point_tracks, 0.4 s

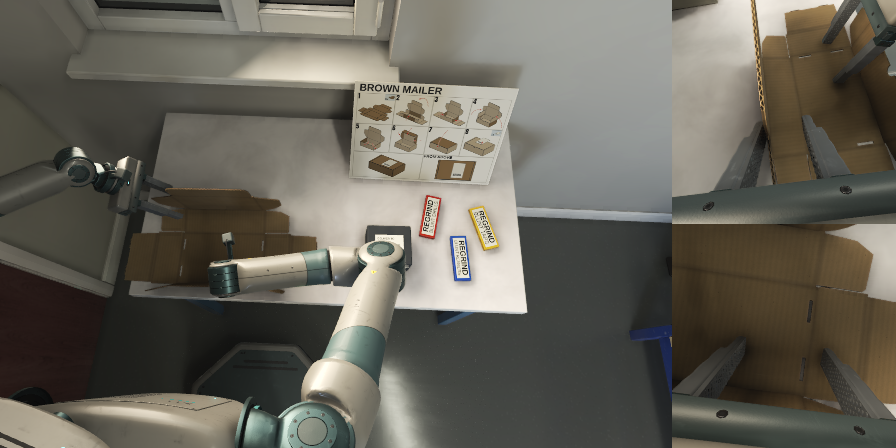R -239 115 1179, 0 -2 100, 100 2 0, 99. L -414 -49 1111, 58 29 76, -3 94 -33, 47. Base. Camera 1969, 0 -33 -94
0: (239.2, 269.6, 1.059)
1: (227.7, 263.7, 1.179)
2: (270.4, 264.6, 1.179)
10: (134.5, 188.3, 1.020)
11: (175.5, 216.3, 1.100)
12: (179.5, 192.4, 1.122)
base: (0.000, 0.000, 0.000)

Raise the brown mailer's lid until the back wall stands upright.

0: (240.0, 270.1, 1.069)
1: (228.7, 264.2, 1.190)
2: (271.1, 265.4, 1.189)
10: (136.5, 180.4, 1.027)
11: (178.5, 200.4, 1.115)
12: (179.7, 193.4, 1.122)
